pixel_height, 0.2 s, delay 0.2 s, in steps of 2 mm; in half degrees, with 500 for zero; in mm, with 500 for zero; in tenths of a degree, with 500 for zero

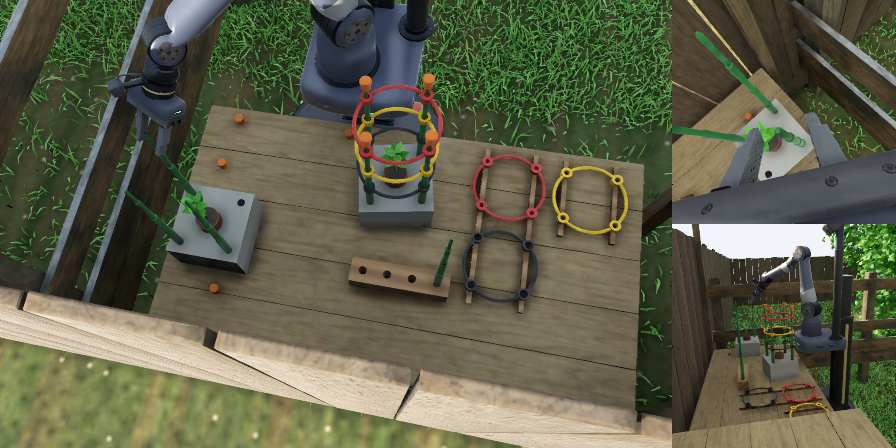R -464 1041 558, -37 80 -47, -79 0 62, 46. Base. Camera 2087, -8 94 33, 100 8 0

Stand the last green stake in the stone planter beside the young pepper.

R160127537501495501500 B500500500
